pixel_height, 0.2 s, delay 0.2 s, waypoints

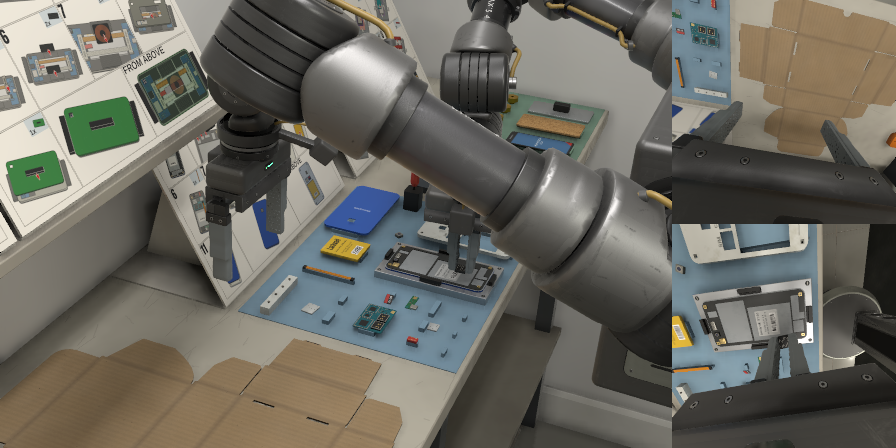R 208 771 1287, 3 99 10, 95 1 -31, 14. L -77 608 1038, 0 100 0, -43 0 -90, 110. Base. Camera 823, 2 49 87, 100 -4 0

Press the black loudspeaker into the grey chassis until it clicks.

R477270036507511496486 L249244215 B500500500
